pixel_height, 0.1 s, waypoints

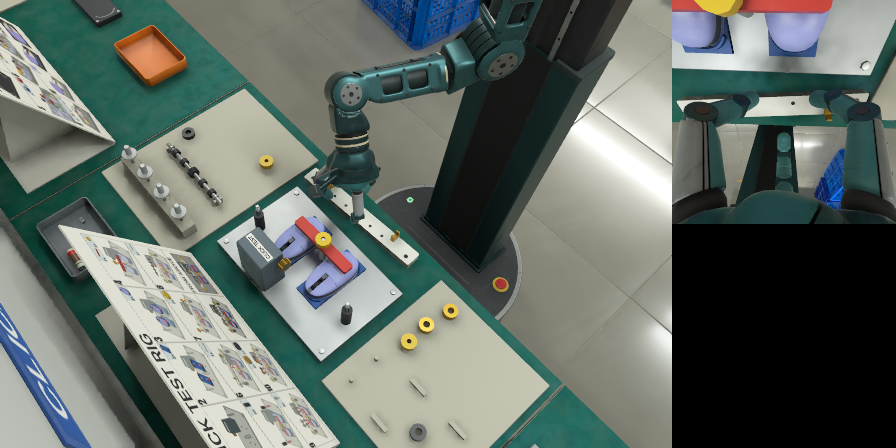R 58 996 638, 0 100 0, -22 0 98, 67, tips 0 -42 152, 36 21 152, -36 21 152. Base. Camera 1051, 3 86 50, 100 -3 0

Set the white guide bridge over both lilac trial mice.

R349197055500496500501t500500500i500500500m500500500 B500500500
